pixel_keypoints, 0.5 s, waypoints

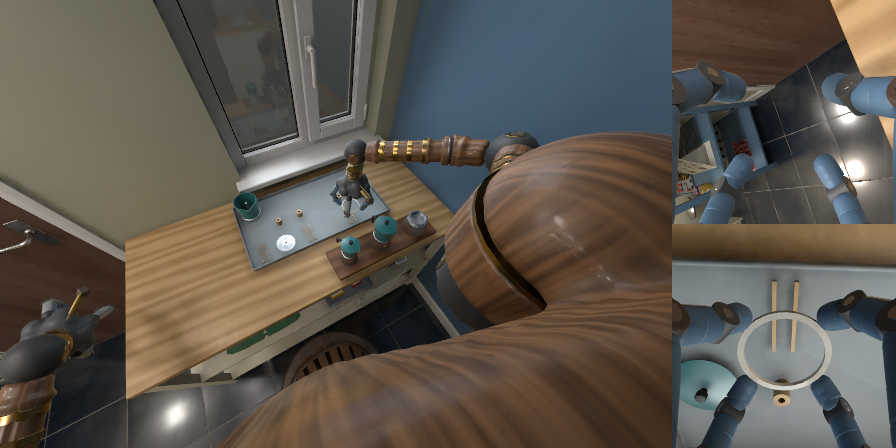R 65 -84 975, 0 54 84, -96 -23 14, 79, tips 0 -49 179, 49 0 179, 0 50 179, -49 0 179. L -760 292 650, -63 12 77, 67 -41 62, 90, tips 0 55 179, 54 0 179, 0 -55 179, -54 0 179. Base. Head -29 57. Camera 859, 0 -55 -84

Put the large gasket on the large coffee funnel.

R533421404540456414519450413t500501500i500500500m500499500r501500500 L227664500266629504210671495i500500500m500500500r500500500 B500500500
